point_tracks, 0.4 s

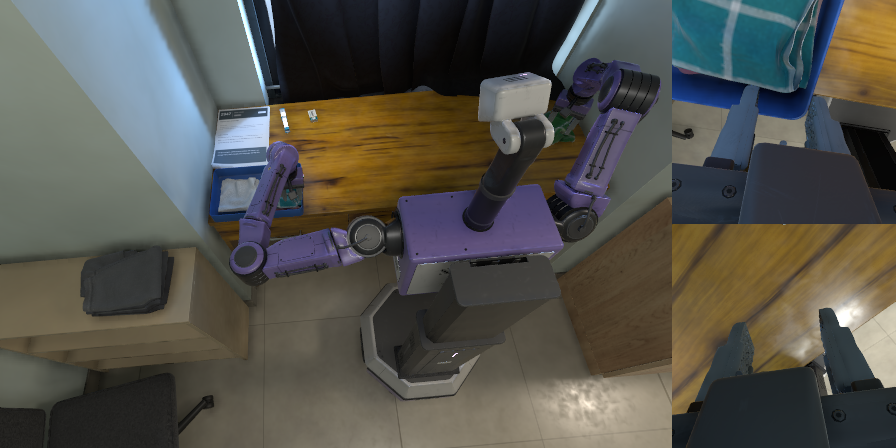R 745 -328 1292, 4 48 88, 86 43 -27, 56. L -146 -95 1295, 4 47 88, 100 -9 0, 40. Base. Camera 1179, -4 -47 -88
0: (575.7, 97.8, 1.186)
1: (546.1, 121.1, 1.302)
2: (569.2, 129.1, 1.282)
10: (286.1, 173.5, 1.189)
11: (300.5, 193.7, 1.295)
12: (282.6, 195.4, 1.295)
base: (0.000, 0.000, 0.000)

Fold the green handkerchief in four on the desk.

0: (575.6, 97.7, 1.187)
1: (546.1, 121.0, 1.302)
2: (569.1, 129.1, 1.282)
10: (276.7, 162.3, 1.176)
11: (292.0, 183.7, 1.282)
12: (273.9, 185.4, 1.282)
